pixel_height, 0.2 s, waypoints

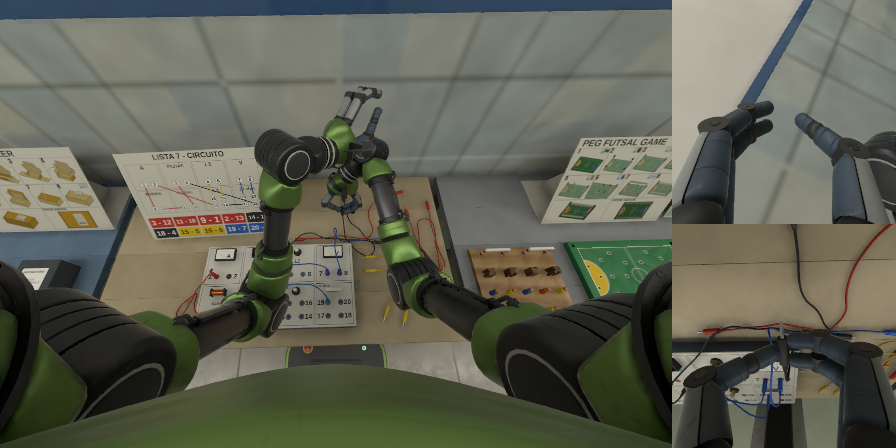R 20 720 427, 0 98 -21, 100 2 9, 6, tips 0 -12 128, 12 12 130, -12 11 130. L 77 354 463, 61 -16 77, 35 93 -8, 23, tips 0 21 146, 12 -20 147, -12 -19 147. Base. Head 0 62. Camera 825, 0 88 47, 100 0 0

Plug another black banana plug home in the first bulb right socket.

R341209113500500500494t500504498i500496498m500497499 L373100480500500500501t500500500i500500500m500499500 B500500500
